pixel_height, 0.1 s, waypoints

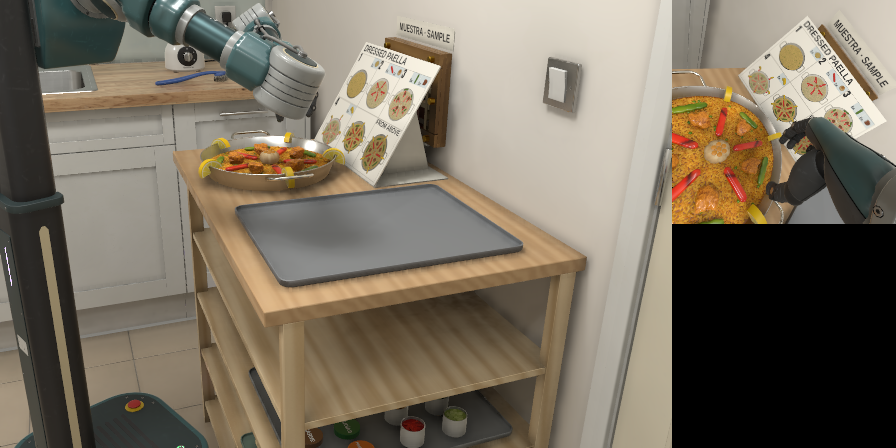R -91 362 1532, 4 100 -4, 70 0 71, 60, tips 15 9 124, 24 84 125, 6 84 125, -10 40 66, -22 39 59. Base. Camera 519, 0 38 93, 100 -1 0

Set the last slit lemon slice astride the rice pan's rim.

R313122157502509502501t500501500i500500500m500500500r500500500l500500500 B500499500
